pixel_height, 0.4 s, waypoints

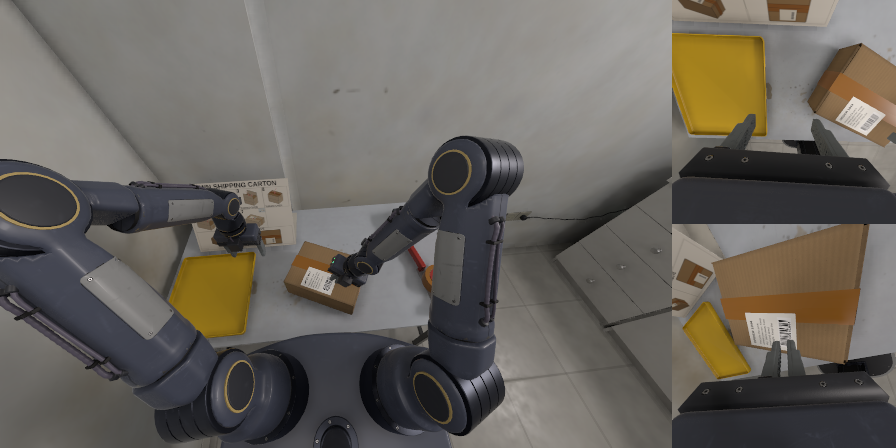R -1 701 313, -41 90 14, 85 43 -30, 9. L -276 615 362, 0 100 0, 100 0 4, 80. Base. Camera 867, 0 79 61, 100 0 0

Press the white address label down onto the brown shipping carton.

R321272176484500453497 L247251252 B500500500
